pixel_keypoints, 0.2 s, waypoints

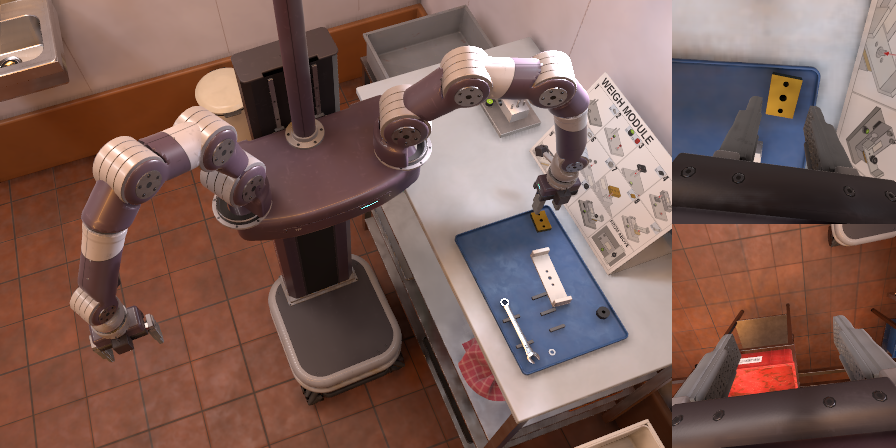R -420 252 1322, 4 50 87, 93 -34 15, 94. L 543 -47 1639, 2 49 87, 98 -19 8, 44. Base. Camera 1496, -4 -50 -87

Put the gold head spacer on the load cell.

R279647500 L720446508720480507696487507 B500500500
